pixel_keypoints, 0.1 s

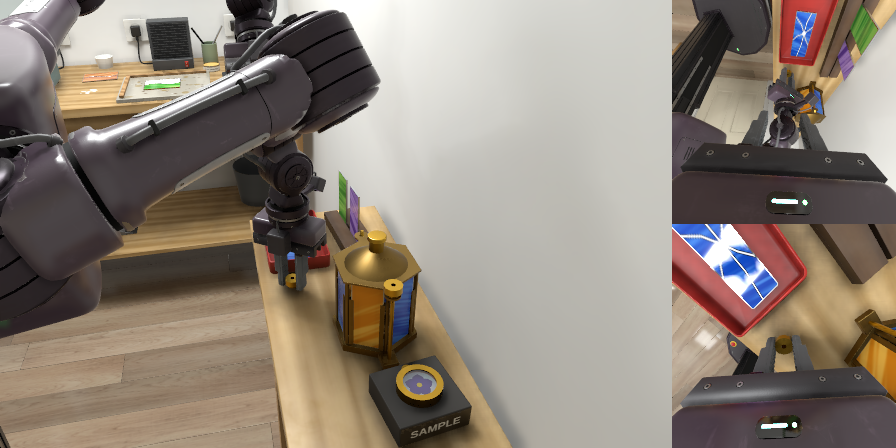R -74 94 942, 1 86 52, 91 21 -36, 23. L -118 -184 934, 14 99 -9, 98 -12 18, 45. Base. Camera 1449, -1 -85 -52

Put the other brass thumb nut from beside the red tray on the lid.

R456460476454553473465556482 L420234500 B500500500
